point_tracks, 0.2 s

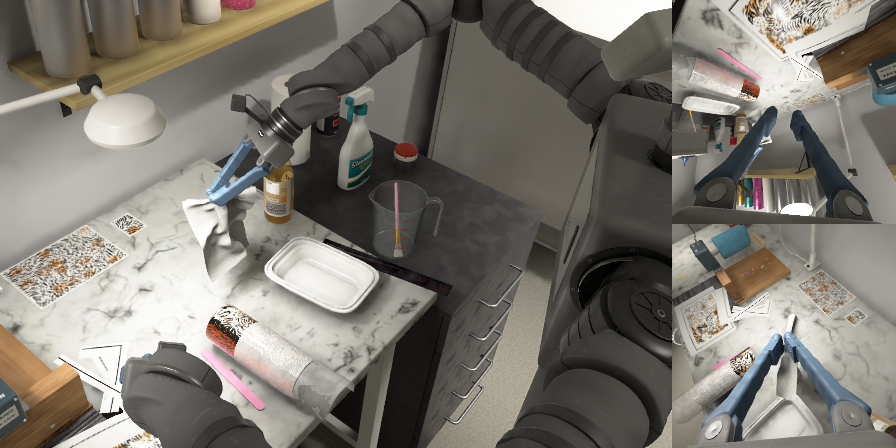R -213 -51 1197, -70 68 21, -40 -62 68, 1. L -240 199 914, -30 9 95, -95 -15 -28, 22. Camera 1047, 6 -76 -65
0: (261.6, 147.4, 1.172)
1: (218.1, 198.0, 1.190)
2: (214.8, 191.0, 1.204)
10: (165.5, 378.8, 0.800)
11: (144.7, 366.1, 0.908)
12: (176.0, 368.7, 0.920)

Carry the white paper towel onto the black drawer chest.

0: (281.6, 136.6, 1.168)
1: (236.8, 186.3, 1.188)
2: (233.9, 179.8, 1.202)
